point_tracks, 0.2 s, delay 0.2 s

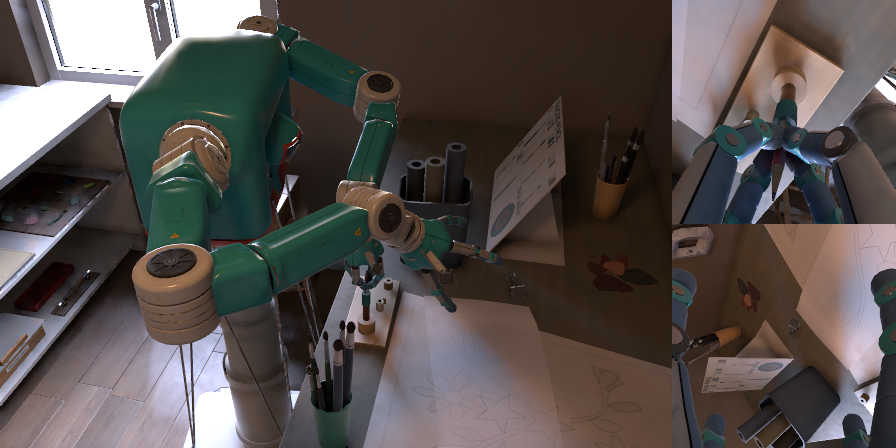R 194 63 1027, 66 37 65, -72 10 68, 126, tips 0 -73 123, 72 0 123, 0 73 123, -72 0 123. L 62 124 1336, 10 81 58, -48 55 -68, 2, tips 0 6 122, 7 0 122, 0 -10 122, -7 0 121. Base. Camera 1031, -4 -81 -59
0: (411.3, 235.8, 0.949)
1: (495.5, 259.3, 0.978)
2: (418.2, 264.8, 1.077)
3: (0.000, -0.073, 0.123)
4: (0.072, 0.000, 0.123)
5: (0.000, 0.073, 0.123)
6: (-0.072, 0.000, 0.123)
10: (360.3, 236.8, 1.266)
11: (362.2, 285.4, 1.329)
12: (367.0, 278.9, 1.344)
13: (0.000, 0.006, 0.122)
14: (0.007, 0.000, 0.122)
15: (0.000, -0.010, 0.122)
16: (-0.007, 0.000, 0.121)
base: (0.000, 0.000, 0.000)

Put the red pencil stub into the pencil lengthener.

0: (411.6, 235.9, 0.949)
1: (495.8, 259.4, 0.977)
2: (418.4, 264.9, 1.077)
5: (0.000, 0.073, 0.124)
10: (360.4, 238.3, 1.268)
11: (360.9, 288.5, 1.327)
12: (368.2, 278.4, 1.350)
13: (0.000, 0.014, 0.122)
14: (0.015, 0.000, 0.123)
15: (0.000, -0.017, 0.123)
16: (-0.014, 0.000, 0.122)
